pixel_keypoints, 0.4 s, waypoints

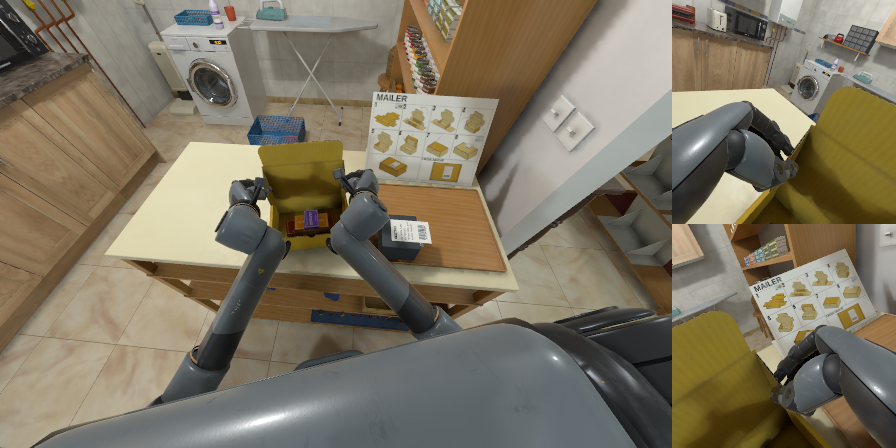R 30 -118 627, -52 -16 84, 76 -54 37, 2, tips 19 37 123, 24 58 125, 6 53 124, -14 62 120. L -194 -95 610, 37 -26 89, 89 39 -26, 4, tips 19 -38 123, 25 -61 126, 6 -55 124, -14 -59 120. Base. Head -12 55. Camera 1479, 0 -58 -82

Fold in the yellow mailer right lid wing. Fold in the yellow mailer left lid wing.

R533444505504444505506440500t499510496i499490497m500498499r500500500 L397457511435450510430447507t498491497i499513496m500502500r500500500 B500500500 E499499
